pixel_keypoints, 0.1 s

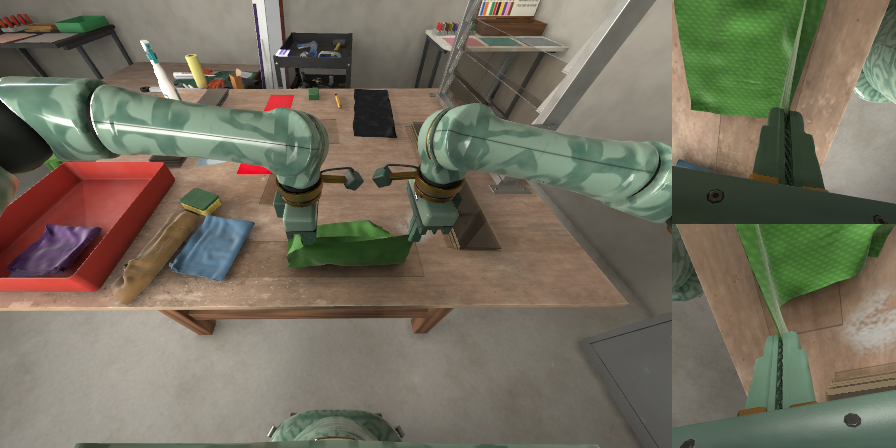R 158 21 461, 1 63 78, -1 -78 63, 2. L -55 26 458, 0 62 79, 0 79 -62, 2. Base. Head 0 50. Camera 497, 0 -64 -77

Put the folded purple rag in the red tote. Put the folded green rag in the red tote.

R590439548574511538573502530 L465449542471519533472509525 B500500500
